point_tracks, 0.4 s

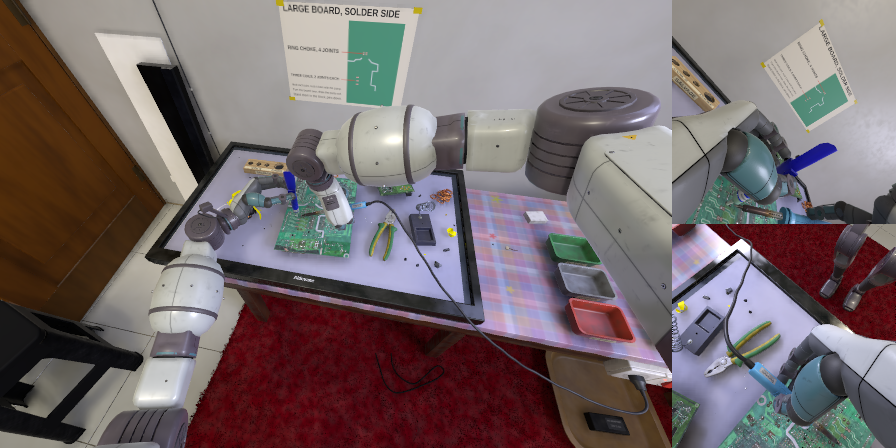R 28 -48 783, 18 -5 98, 21 98 1, 12, tips 21 42 153, 30 75 154, 5 74 154. L -138 -97 776, 100 -8 5, 9 79 -61, 23, tips 21 -36 153, 30 -82 155, 6 -77 154. Base. Head 0 52. Camera 1314, 0 -62 -78
0: (337.4, 206.1, 0.665)
1: (343.3, 201.4, 0.783)
2: (345.5, 212.2, 0.783)
3: (0.021, 0.042, 0.153)
4: (0.030, 0.075, 0.154)
5: (0.005, 0.074, 0.154)
10: (246.0, 192.7, 0.770)
11: (287.6, 195.1, 0.763)
12: (287.9, 184.6, 0.789)
13: (0.021, -0.036, 0.153)
14: (0.030, -0.082, 0.155)
15: (0.006, -0.077, 0.154)
base: (0.000, 0.000, 0.000)
head: (-0.001, 0.902)

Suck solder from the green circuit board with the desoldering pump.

0: (334.0, 205.5, 0.672)
1: (341.0, 203.0, 0.789)
2: (342.6, 209.6, 0.789)
3: (0.023, 0.071, 0.141)
4: (0.029, 0.057, 0.147)
5: (0.006, 0.065, 0.150)
10: (246.3, 192.6, 0.771)
11: (288.0, 193.3, 0.769)
12: (288.1, 186.4, 0.786)
13: (0.022, -0.039, 0.153)
14: (0.030, -0.080, 0.155)
